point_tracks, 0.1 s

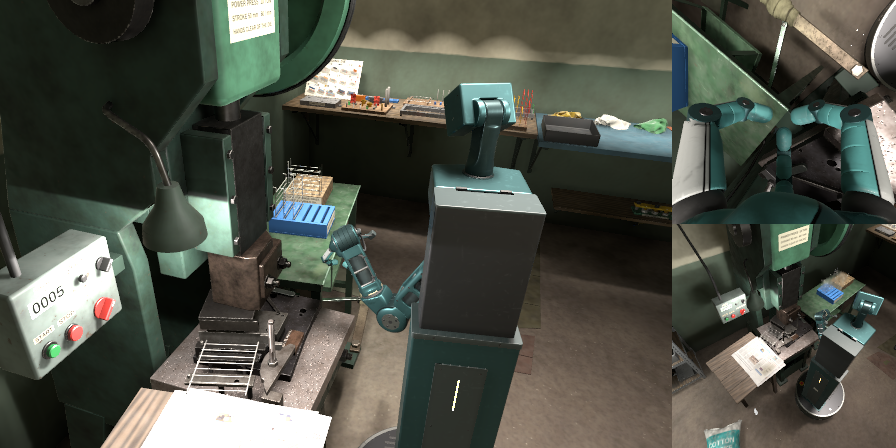R 15 125 1571, -11 61 79, -17 77 -62, 23, tips 0 -23 137, 15 9 137, -15 9 137. Base. Camera 1754, 3 -88 -47
0: (344.0, 240.2, 1.476)
1: (340.5, 256.2, 1.584)
2: (338.4, 266.9, 1.558)
3: (0.000, -0.023, 0.137)
4: (0.015, 0.009, 0.137)
5: (-0.015, 0.009, 0.137)
base: (0.000, 0.000, 0.000)

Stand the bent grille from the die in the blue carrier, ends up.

0: (340.0, 237.2, 1.409)
1: (333.5, 253.9, 1.515)
2: (332.8, 264.1, 1.492)
3: (0.000, -0.018, 0.137)
4: (0.014, 0.008, 0.137)
5: (-0.014, 0.008, 0.137)
